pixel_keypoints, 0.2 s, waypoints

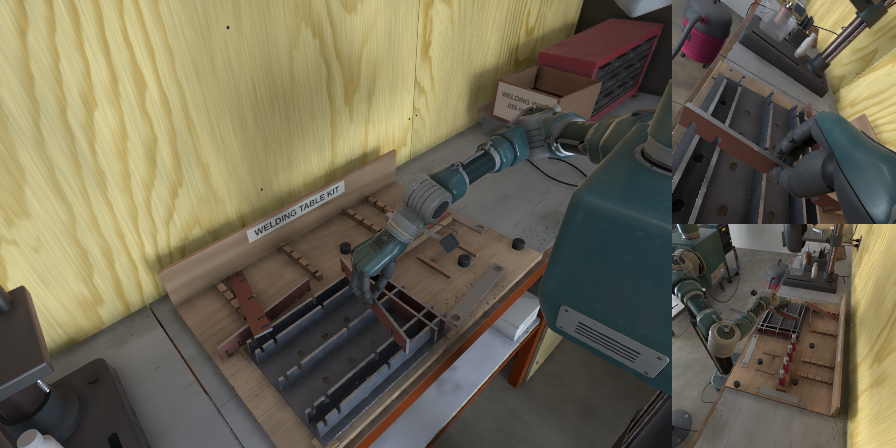R 71 142 821, -5 82 58, -90 21 -39, 1, tips 15 39 124, 24 55 126, 6 55 125, -10 42 57, -20 38 54. Base. Camera 749, -6 -78 -62

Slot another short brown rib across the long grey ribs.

R521542483519611482513615483t503523490i497488495m500490495r500500499l501500501 B500500500
